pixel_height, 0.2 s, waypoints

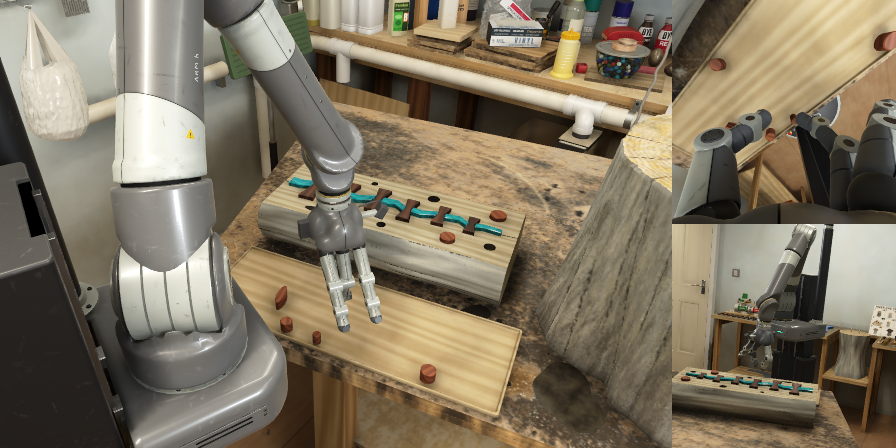R 1 681 788, 3 100 -4, 33 -5 -94, 32, tips 0 -29 176, 30 119 162, 0 26 178, -30 124 157. Base. Camera 794, 0 57 82, 100 0 0

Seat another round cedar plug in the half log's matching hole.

R321304092499491500501t500500500i500506494m500500500r500500500 B500500500
